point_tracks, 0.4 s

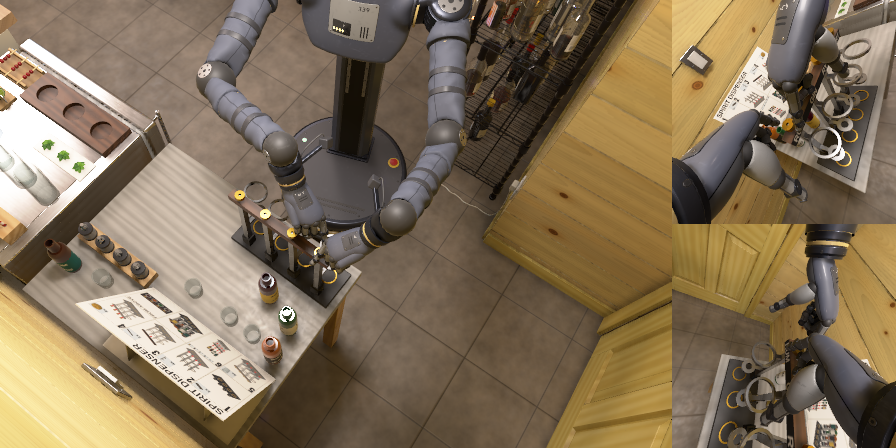R -58 1 1293, -5 42 91, 52 78 -34, 73, tips 15 -12 123, 19 108 123, 6 43 74, -10 40 66, -21 39 60. L 10 75 1262, -5 42 91, 97 -19 14, 75, tips 15 12 123, 15 -111 121, 6 -44 74, -10 -40 66, -21 -39 60. Base. Camera 1463, 4 -42 -91
0: (310.7, 199.9, 1.184)
1: (300.4, 208.0, 1.309)
2: (320.5, 239.1, 1.277)
3: (0.015, -0.012, 0.123)
4: (0.019, 0.108, 0.123)
5: (0.006, 0.043, 0.074)
6: (-0.010, 0.040, 0.066)
7: (-0.021, 0.039, 0.060)
10: (342.3, 235.1, 1.153)
11: (359.2, 251.7, 1.268)
12: (319.1, 260.0, 1.255)
13: (0.015, 0.012, 0.123)
14: (0.015, -0.111, 0.121)
15: (0.006, -0.044, 0.074)
16: (-0.010, -0.040, 0.066)
17: (-0.021, -0.039, 0.060)
base: (0.000, 0.000, 0.000)

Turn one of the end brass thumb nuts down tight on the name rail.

0: (292.4, 211.9, 1.170)
1: (284.0, 219.1, 1.294)
2: (303.6, 250.4, 1.263)
4: (0.016, 0.106, 0.123)
5: (0.006, 0.044, 0.074)
7: (-0.022, 0.039, 0.059)
10: (359.2, 222.3, 1.167)
11: (373.9, 240.1, 1.282)
12: (335.4, 247.9, 1.269)
14: (0.015, -0.106, 0.123)
15: (0.006, -0.044, 0.075)
17: (-0.021, -0.038, 0.060)
